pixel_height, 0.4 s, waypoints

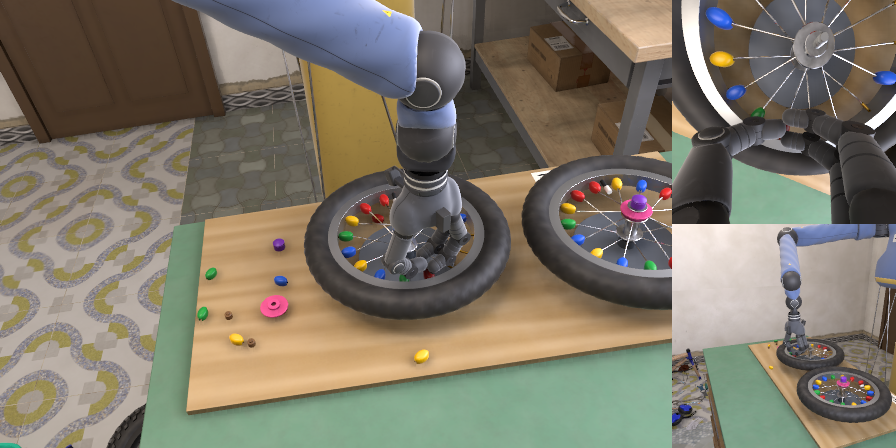R 64 698 655, -1 100 5, 86 -2 51, 0, tips 0 -9 159, 15 7 160, -15 7 160. Camera 789, -8 67 74, 99 11 0

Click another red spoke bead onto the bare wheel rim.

R424271077500500500501t500503497i500496498m500497498
